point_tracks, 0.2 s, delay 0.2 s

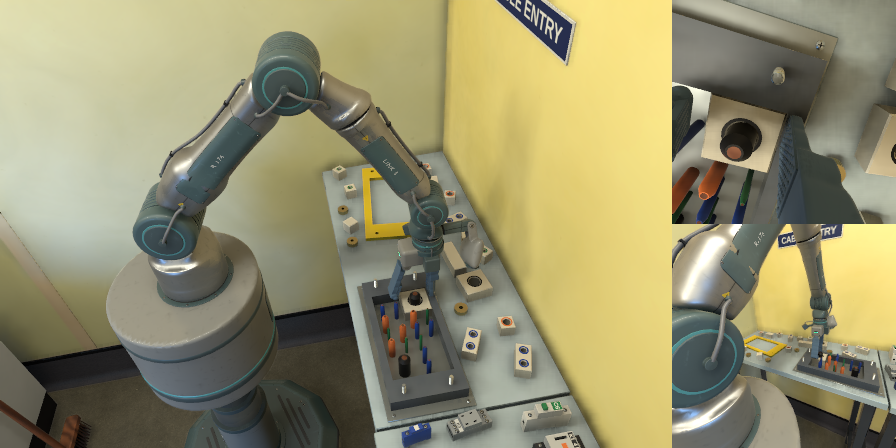R 208 147 1188, 12 75 65, 98 -17 3, 69. Base. Camera 973, -11 -74 -67
0: (426.1, 249.7, 1.109)
1: (407.1, 290.8, 1.187)
2: (445.2, 283.9, 1.189)
base: (0.000, 0.000, 0.000)

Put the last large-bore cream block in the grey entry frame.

0: (426.5, 245.6, 1.101)
1: (407.3, 287.3, 1.178)
2: (445.7, 280.4, 1.180)
